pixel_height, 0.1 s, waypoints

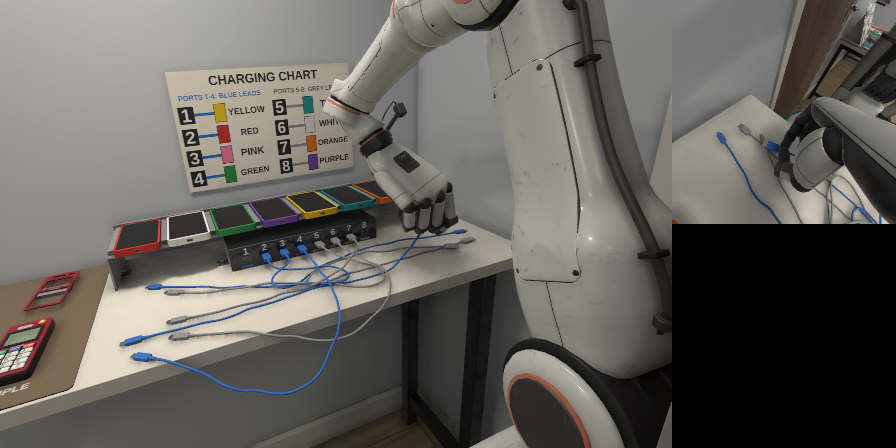R 164 294 702, 15 95 26, 64 11 -76, 0, tips 24 58 155, 26 76 157, 9 64 89, -15 61 80, -31 59 72. Base. Camera 343, -2 36 93, 100 7 0

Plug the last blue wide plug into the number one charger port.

R420226058501490500500t502513492i503487493m500499500r500500500l501500500 B500500500
